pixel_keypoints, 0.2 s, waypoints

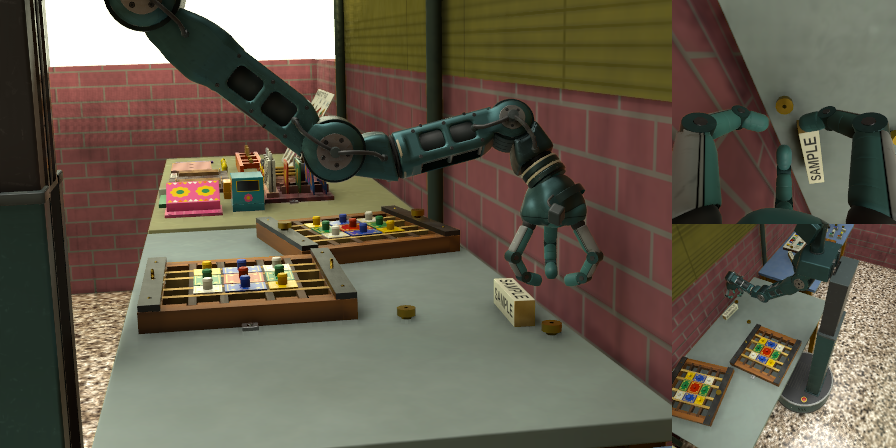R 320 88 1419, 4 98 18, -77 -9 63, 39, tips 0 -28 137, 24 14 137, -25 14 136. Base. Camera 438, -3 -98 -19

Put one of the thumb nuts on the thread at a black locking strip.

R714483502730606503697599501t500500500i500500500m500500501 B500500500
